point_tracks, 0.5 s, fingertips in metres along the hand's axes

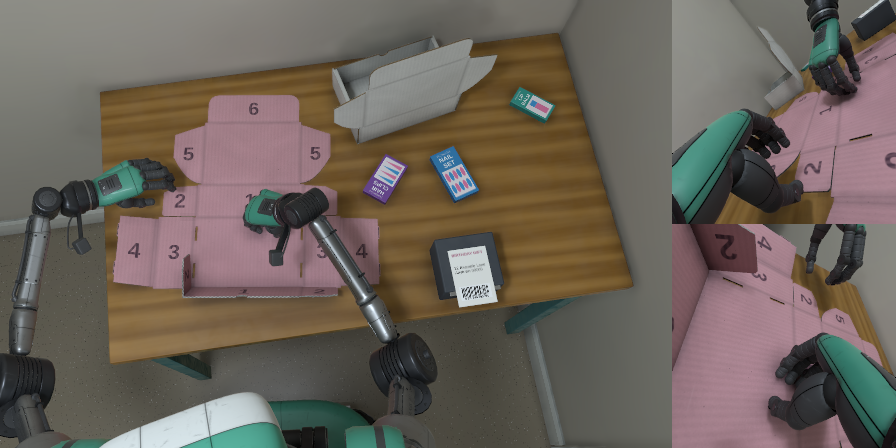R -142 13 1357, 6 34 94, -92 -35 19, 23, tips 15 28 124, 21 66 125, 4 66 125, -12 66 122, -28 69 109. L -367 -63 1343, 43 8 90, -79 51 34, 44, tips 16 -18 124, 21 -77 125, 4 -77 125, -12 -77 122, -27 -79 109. Base. Camera 2111, 0 -31 -95
0: (257.3, 208.9, 1.244)
1: (276.5, 233.0, 1.353)
2: (258.1, 225.8, 1.361)
3 thumb: (0.015, 0.028, 0.124)
4 index: (0.021, 0.066, 0.125)
5 middle: (0.004, 0.066, 0.125)
6 ring: (-0.012, 0.066, 0.122)
7 little: (-0.028, 0.069, 0.109)
10: (115.6, 185.4, 1.235)
11: (147.7, 201.0, 1.353)
12: (169.2, 184.6, 1.332)
13 thumb: (0.016, -0.018, 0.124)
14 index: (0.021, -0.077, 0.125)
15 middle: (0.004, -0.077, 0.125)
16 ring: (-0.012, -0.077, 0.122)
17 little: (-0.027, -0.079, 0.109)
base: (0.000, 0.000, 0.000)

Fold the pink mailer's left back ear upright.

0: (258.1, 214.2, 1.266)
1: (280.2, 239.1, 1.371)
2: (260.0, 231.6, 1.382)
4 index: (0.023, 0.077, 0.128)
5 middle: (0.004, 0.066, 0.126)
10: (124.4, 190.3, 1.268)
11: (154.7, 205.5, 1.387)
12: (176.2, 189.2, 1.365)
13 thumb: (0.015, -0.016, 0.125)
14 index: (0.021, -0.076, 0.125)
